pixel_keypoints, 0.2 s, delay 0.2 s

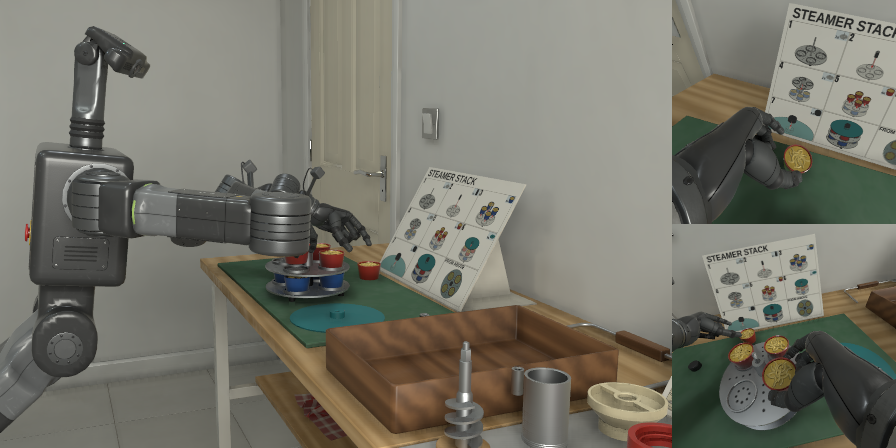R -87 52 1560, 6 59 81, 100 1 -8, 34, tips 15 14 124, 15 79 125, 6 45 62, -10 42 56, -22 42 51. L 54 49 1768, 56 77 -29, -60 14 -79, 44, tips 15 -6 125, 15 -87 126, 6 -44 74, -10 -40 66, -21 -39 60. Base. Camera 443, 0 -99 -17

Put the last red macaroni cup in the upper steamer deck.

R454497502452545501468545502t501514499i501486498m500500500r500500501l501499501 L500494497519553495535545498t500500500i500500500m500500499r500500500l500500500 B500500500
